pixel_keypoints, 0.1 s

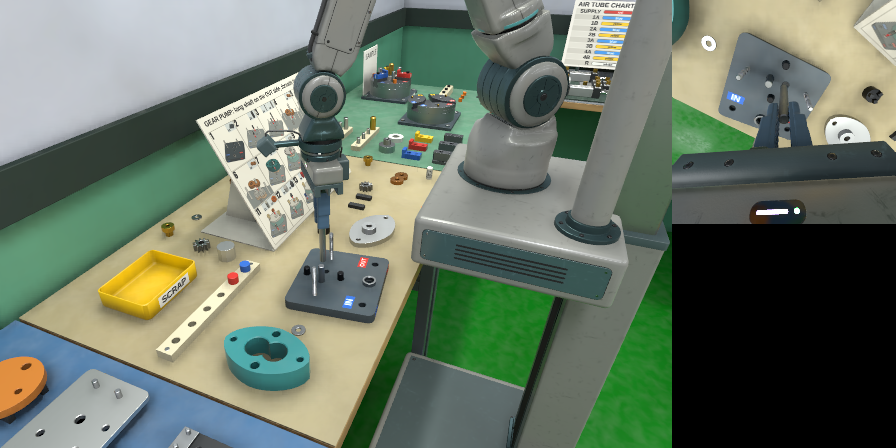R -25 -9 804, 0 85 52, -26 -50 82, 11. Base. Camera 550, 0 -85 -52

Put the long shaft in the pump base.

R487408514490505516486494510 B500500500
